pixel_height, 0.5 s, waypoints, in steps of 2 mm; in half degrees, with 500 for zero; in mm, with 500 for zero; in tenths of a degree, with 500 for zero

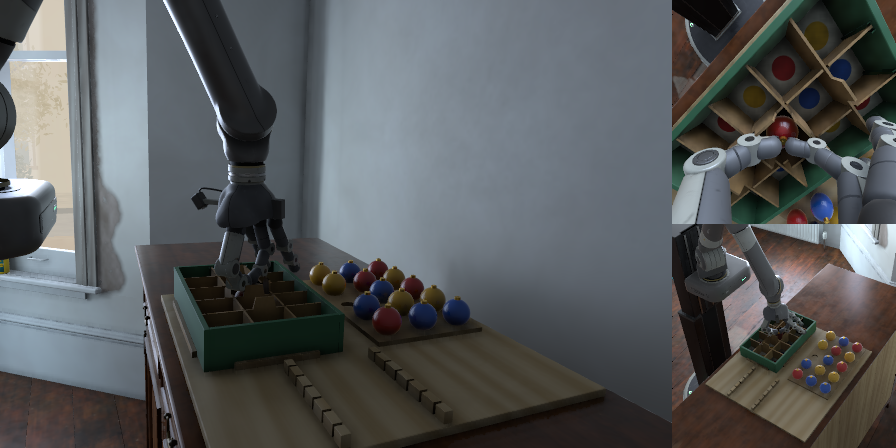R -136 249 807, 2 100 7, 36 -7 93, 3, tips 0 -15 157, 30 110 168, 0 11 160, -30 113 166. Base. Camera 1277, 1 17 99, 100 -5 0

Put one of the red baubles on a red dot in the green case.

R248276520500500500505t500497500m500503500r500501500 B500500500
